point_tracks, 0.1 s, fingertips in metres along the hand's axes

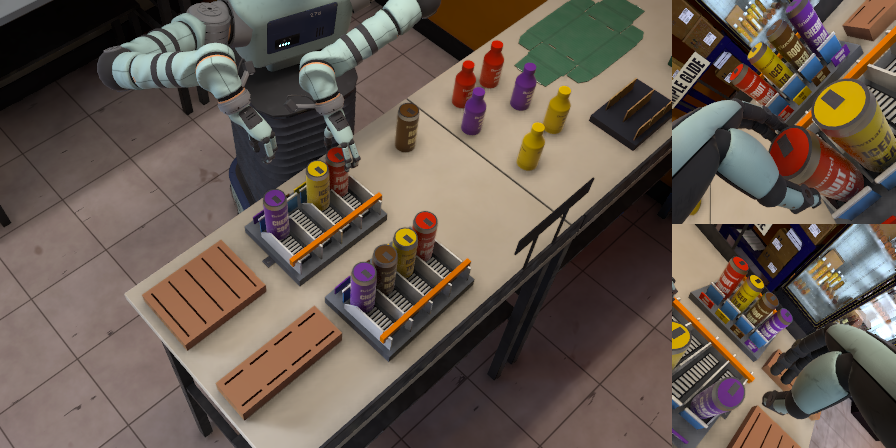R -150 -148 1566, 0 56 83, 71 59 -40, 17, tips 10 25 104, 18 54 106, 3 55 105. L 7 -154 1747, -3 60 80, -65 -62 44, 60, tips 13 -3 104, 21 -77 105, 5 -75 105. Base. Camera 1511, 0 -57 -82
0: (256.5, 110.2, 1.467)
1: (255.4, 145.5, 1.573)
2: (267.5, 155.4, 1.559)
3 thumb: (0.010, 0.025, 0.104)
4 index: (0.018, 0.054, 0.106)
5 middle: (0.003, 0.055, 0.105)
10: (340.0, 118.2, 1.651)
11: (326.8, 145.3, 1.764)
12: (349.6, 165.9, 1.729)
13 thumb: (0.013, -0.003, 0.104)
14 index: (0.021, -0.077, 0.105)
15 middle: (0.005, -0.075, 0.105)
base: (0.000, 0.000, 0.000)

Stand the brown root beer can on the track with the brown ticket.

0: (256.6, 110.2, 1.467)
1: (255.5, 145.5, 1.573)
2: (267.6, 155.4, 1.559)
3 thumb: (0.011, 0.024, 0.105)
5 middle: (0.003, 0.055, 0.104)
10: (340.1, 118.3, 1.651)
11: (326.4, 145.0, 1.765)
12: (350.2, 166.5, 1.728)
13 thumb: (0.013, -0.001, 0.104)
14 index: (0.020, -0.077, 0.105)
15 middle: (0.006, -0.077, 0.105)
